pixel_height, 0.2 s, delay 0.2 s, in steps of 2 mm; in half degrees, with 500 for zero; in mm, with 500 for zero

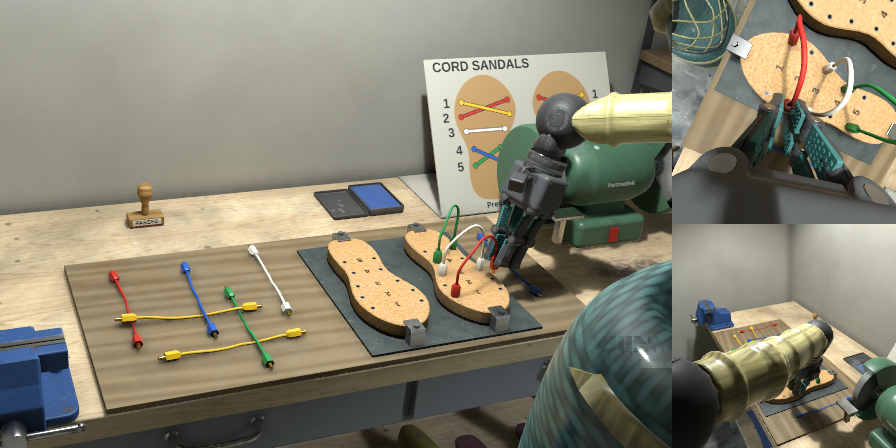R 331 721 1345, -28 94 -19, -55 1 84, 13. Camera 1652, 4 46 89, 100 -8 0

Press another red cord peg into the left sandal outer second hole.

R503257461500500500488
